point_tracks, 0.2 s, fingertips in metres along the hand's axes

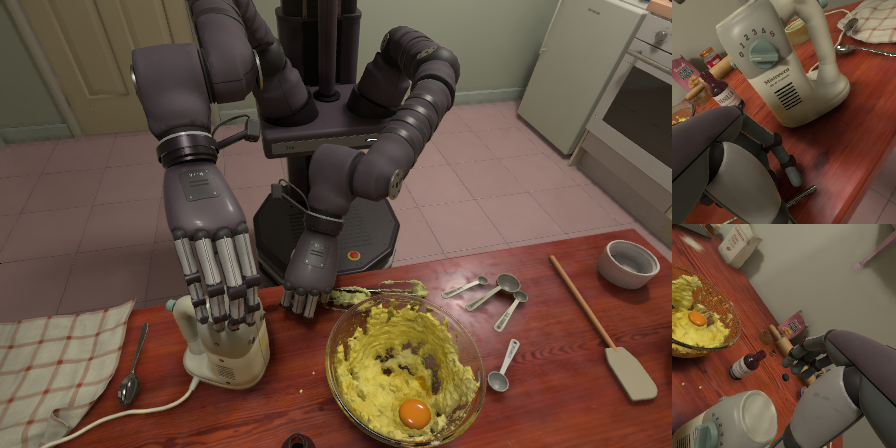R -136 76 468, -8 89 45, 54 42 -73, 111, tips 14 -21 139, 22 105 140, 4 105 141, -12 105 136, -27 102 121. L -71 141 671, -17 72 67, 20 -64 74, 62, tips 21 43 127, 22 -41 138, 4 -28 87, -11 -48 136, -21 -30 56. Camera 586, 3 -71 -70
0: (218.3, 194.7, 0.414)
1: (208.5, 258.7, 0.516)
2: (243.5, 316.8, 0.420)
3 thumb: (0.014, -0.021, 0.139)
4 index: (0.022, 0.105, 0.140)
5 middle: (0.004, 0.105, 0.141)
6 ring: (-0.012, 0.105, 0.136)
7 little: (-0.027, 0.102, 0.121)
10: (302.2, 258.4, 0.591)
11: (300.7, 285.5, 0.702)
12: (287.8, 322.7, 0.641)
13 thumb: (0.021, 0.043, 0.127)
14 index: (0.022, -0.041, 0.138)
15 middle: (0.004, -0.028, 0.087)
16 ring: (-0.011, -0.048, 0.136)
17 little: (-0.021, -0.030, 0.056)

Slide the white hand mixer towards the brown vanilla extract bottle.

0: (222.6, 212.4, 0.432)
1: (213.5, 273.0, 0.530)
2: (245.7, 325.9, 0.443)
3 thumb: (0.014, -0.013, 0.139)
4 index: (0.022, 0.100, 0.140)
5 middle: (0.004, 0.100, 0.141)
6 ring: (-0.012, 0.100, 0.136)
7 little: (-0.027, 0.098, 0.121)
10: (301.1, 254.2, 0.575)
11: (299.6, 282.5, 0.686)
12: (286.3, 320.4, 0.625)
16 ring: (-0.012, -0.045, 0.136)
